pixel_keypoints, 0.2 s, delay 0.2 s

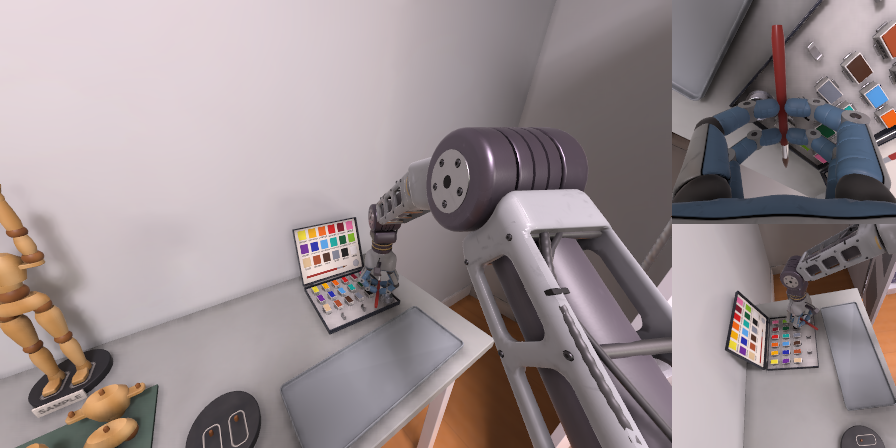R 135 209 721, 1 91 41, -96 -11 26, 5, tips 18 -12 130, 18 9 131, -18 10 131, -18 -11 131. Base. Head 18 24. Camera 522, 0 -92 -40

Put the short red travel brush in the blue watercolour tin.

R524566421524617423520613431t500504498i500492496m500491495r500509495 B500500500
